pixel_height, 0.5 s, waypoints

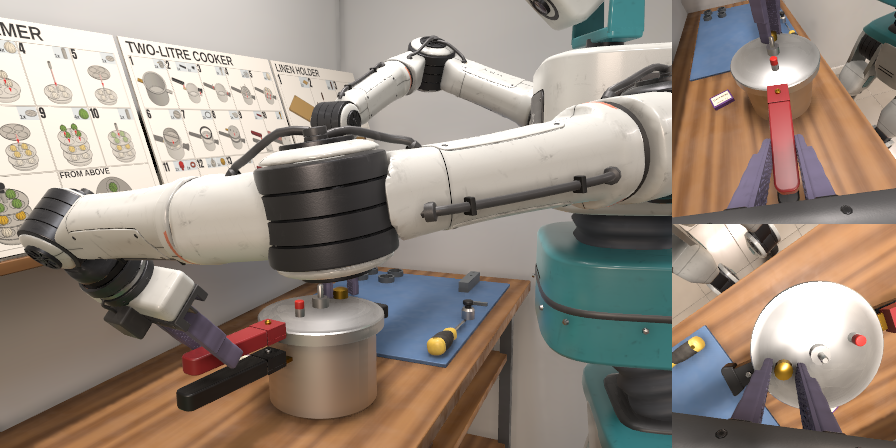R 0 251 901, 0 100 1, -93 0 -37, 32. L -151 271 691, 41 71 57, 81 0 -58, 30. Base. Camera 412, 0 16 99, 100 3 0

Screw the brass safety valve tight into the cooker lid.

R339286161500366499500 L218350142500500500470 B500500500
